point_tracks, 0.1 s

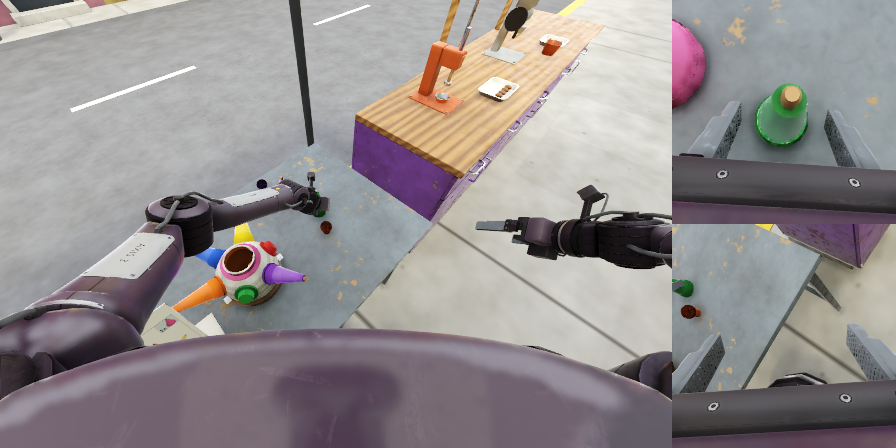R 399 21 543, -26 -3 96, 92 28 26, 110. L -73 -81 900, 8 -4 100, 99 10 -7, 74. Base. Head 0 57. Camera 1559, 0 -54 -84
0: (560.6, 235.9, 0.427)
1: (479.2, 224.2, 0.526)
2: (518.6, 238.9, 0.560)
10: (311.4, 201.4, 0.780)
11: (328.4, 204.1, 0.897)
12: (305.2, 201.8, 0.903)
base: (0.000, 0.000, 0.000)
head: (-0.002, 1.002)

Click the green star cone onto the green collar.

0: (560.5, 235.9, 0.427)
1: (479.1, 224.3, 0.526)
2: (518.6, 238.9, 0.559)
10: (311.9, 200.9, 0.788)
11: (328.2, 203.6, 0.904)
12: (306.2, 201.4, 0.911)
